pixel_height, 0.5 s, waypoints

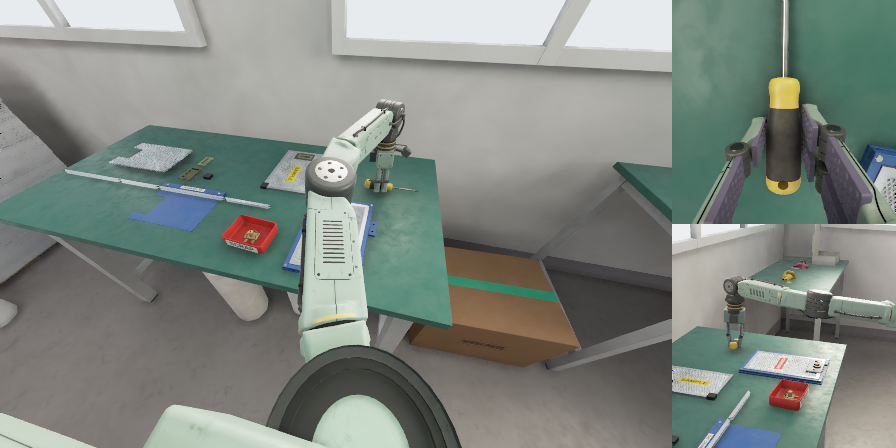R 161 498 668, 3 100 0, -4 0 -100, 31. Base. Head 13 47. Camera 530, 0 73 68, 100 0 0

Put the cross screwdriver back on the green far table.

R378185020500500504494 B500500500
